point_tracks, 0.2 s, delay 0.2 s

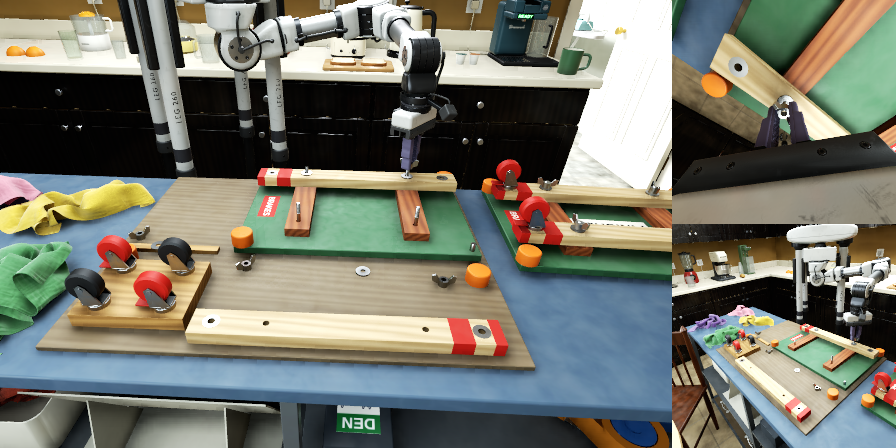R 165 -139 897, -1 85 53, -64 40 -66, 15. Base. Camera 1263, 2 -84 -54
0: (414.6, 107.9, 0.833)
1: (412.2, 159.0, 0.908)
2: (404.2, 163.7, 0.885)
base: (0.000, 0.000, 0.000)

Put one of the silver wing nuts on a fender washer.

0: (414.1, 108.5, 0.832)
1: (410.1, 160.6, 0.903)
2: (405.5, 163.3, 0.890)
